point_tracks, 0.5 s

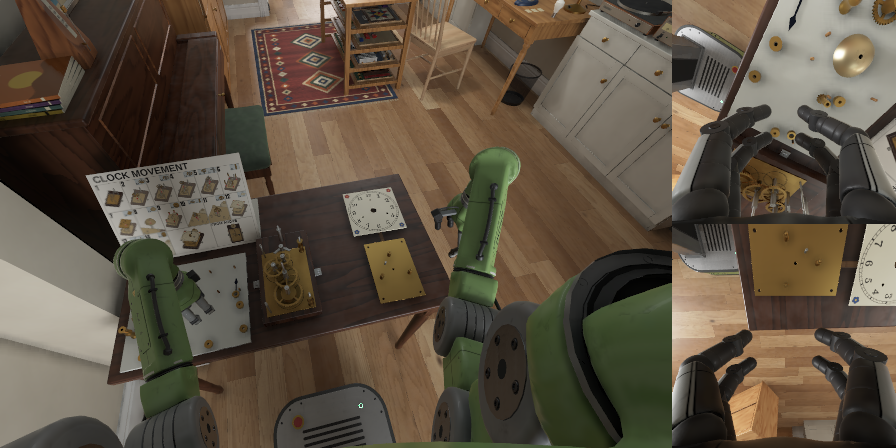R 303 37 765, 0 57 82, -22 -80 55, 69, tips 18 -43 147, 18 42 147, -18 42 147, -18 -42 146. L -354 210 749, 1 57 82, -68 -60 42, 28, tips 19 22 146, 18 -22 146, -18 -22 147, -18 22 146. Base. Camera 858, 0 -57 -82
0: (467.8, 209.1, 0.666)
1: (458.3, 251.5, 0.740)
2: (443.4, 223.3, 0.789)
3: (0.018, -0.043, 0.147)
4: (0.018, 0.042, 0.147)
5: (-0.018, 0.042, 0.147)
6: (-0.018, -0.042, 0.146)
10: (175.7, 286.6, 0.650)
11: (192.7, 298.2, 0.759)
12: (201.8, 311.7, 0.739)
13: (0.019, 0.022, 0.146)
14: (0.018, -0.022, 0.146)
15: (-0.018, -0.022, 0.147)
16: (-0.018, 0.022, 0.146)
base: (0.000, 0.000, 0.000)

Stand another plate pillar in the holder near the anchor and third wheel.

0: (467.8, 209.1, 0.666)
1: (458.3, 251.7, 0.740)
2: (443.4, 223.2, 0.790)
3: (0.018, -0.043, 0.146)
4: (0.018, 0.043, 0.147)
5: (-0.018, 0.043, 0.147)
6: (-0.018, -0.043, 0.146)
10: (120.2, 298.6, 0.653)
11: (144.4, 308.5, 0.761)
12: (152.2, 322.2, 0.741)
15: (-0.018, -0.021, 0.147)
16: (-0.018, 0.021, 0.146)
